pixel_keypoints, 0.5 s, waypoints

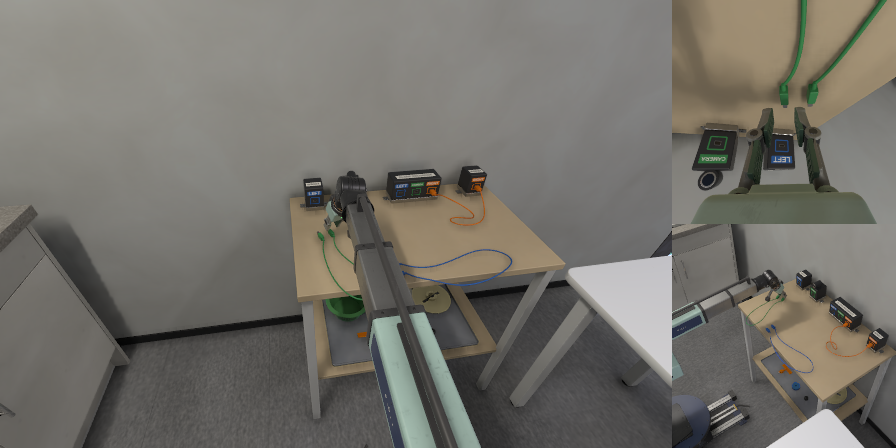R -12 0 1080, -23 42 88, -89 28 -37, 27. Base. Camera 709, 0 -79 -61

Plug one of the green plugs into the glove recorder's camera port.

R504487518502507516489512516 B500500500
